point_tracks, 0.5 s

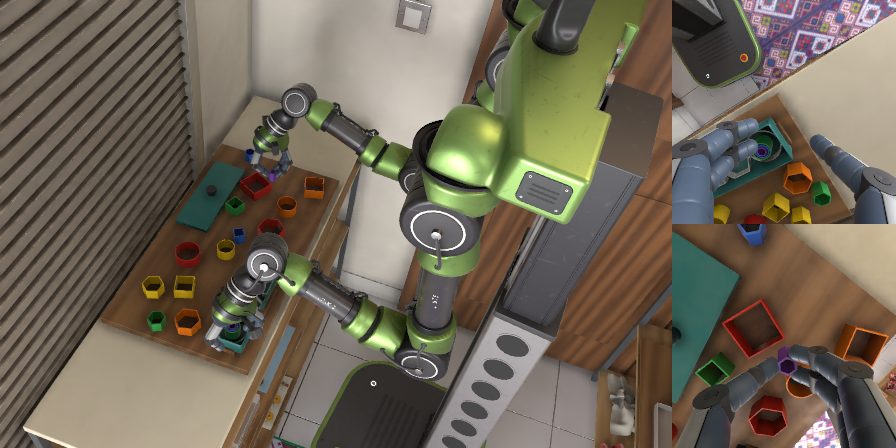R -169 -137 1715, -7 64 77, 94 -21 26, 9, tips 0 -12 145, 12 13 146, -12 13 146. L -207 233 1345, -10 65 76, -81 38 -44, 51, tips 0 35 145, 12 -34 147, -12 -34 147. Base. Camera 2162, 11 -65 -75
0: (270.2, 136.5, 1.623)
1: (265.2, 171.5, 1.711)
2: (275.8, 169.4, 1.719)
3: (0.000, -0.012, 0.145)
4: (0.012, 0.013, 0.146)
5: (-0.012, 0.013, 0.146)
10: (233.3, 303.9, 1.255)
11: (218.7, 344.4, 1.330)
12: (249.3, 328.4, 1.361)
13: (0.000, 0.035, 0.145)
14: (0.012, -0.034, 0.147)
15: (-0.012, -0.034, 0.147)
base: (0.000, 0.000, 0.000)

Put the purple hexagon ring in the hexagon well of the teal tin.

0: (260.2, 183.9, 1.515)
1: (256.9, 218.6, 1.603)
2: (264.3, 215.9, 1.611)
3: (0.000, -0.005, 0.142)
4: (0.012, 0.007, 0.144)
5: (-0.012, 0.008, 0.144)
10: (234.2, 306.9, 1.238)
11: (218.7, 347.8, 1.312)
12: (250.5, 332.1, 1.343)
